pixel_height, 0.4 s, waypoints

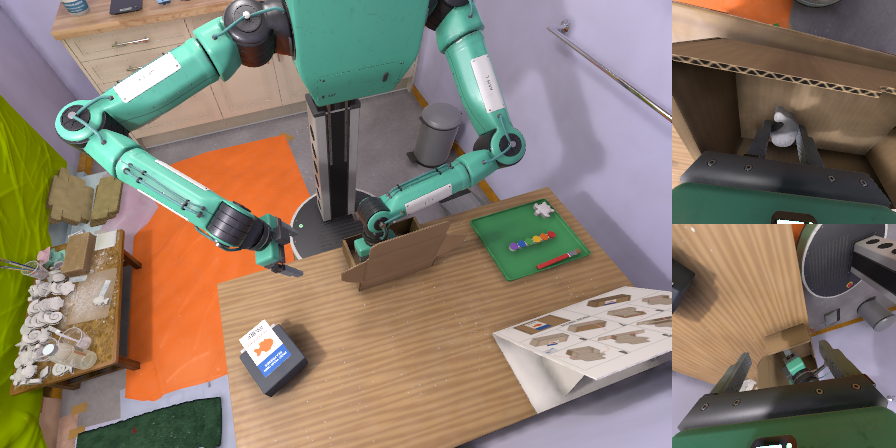R -126 713 378, 47 87 15, -17 -8 98, 100. L 93 879 409, 9 96 -26, 95 0 32, 36. Base. Camera 896, -3 84 54, 100 3 0

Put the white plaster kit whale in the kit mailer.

R294252184 L376267016500500500512 B500500500
